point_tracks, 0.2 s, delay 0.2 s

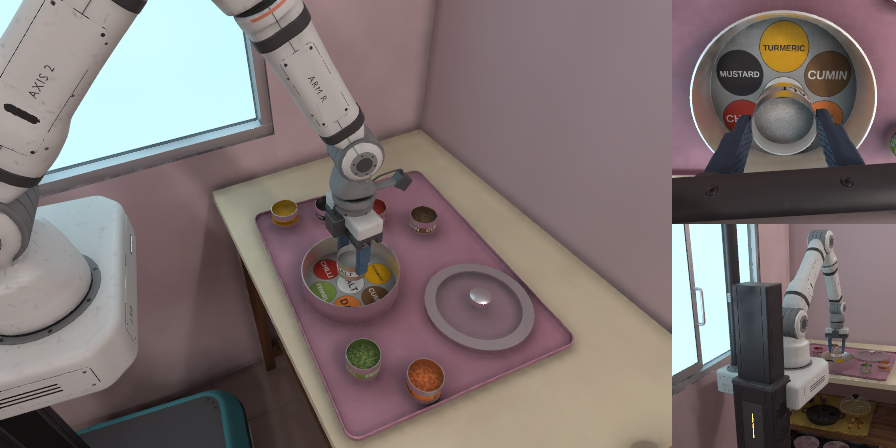R 29 57 814, 1 73 68, 48 60 -65, 55. Base. Camera 680, -2 -73 -68
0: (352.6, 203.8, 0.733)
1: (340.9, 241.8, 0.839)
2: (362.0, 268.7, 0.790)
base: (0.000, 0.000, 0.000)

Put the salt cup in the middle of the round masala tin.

0: (351.2, 219.2, 0.755)
1: (340.7, 255.2, 0.859)
2: (359.7, 280.3, 0.814)
